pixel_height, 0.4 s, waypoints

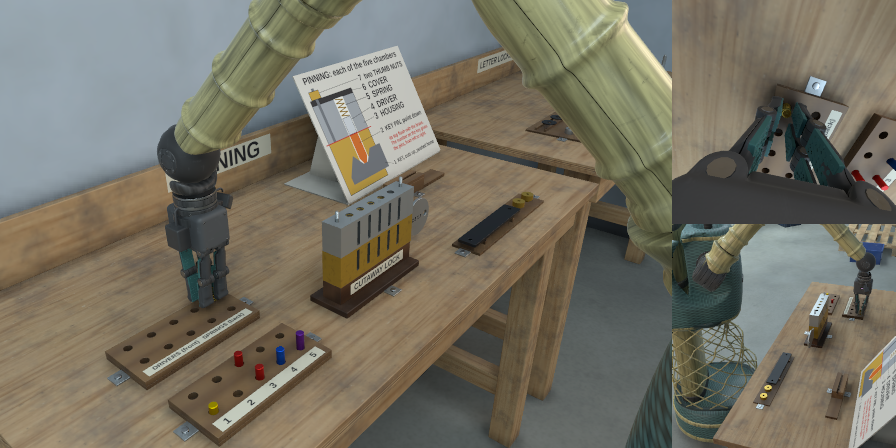R -210 523 782, 0 100 0, 77 0 -64, 16. Camera 564, 0 46 89, 100 1 0

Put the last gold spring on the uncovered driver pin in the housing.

R206285048500500500492
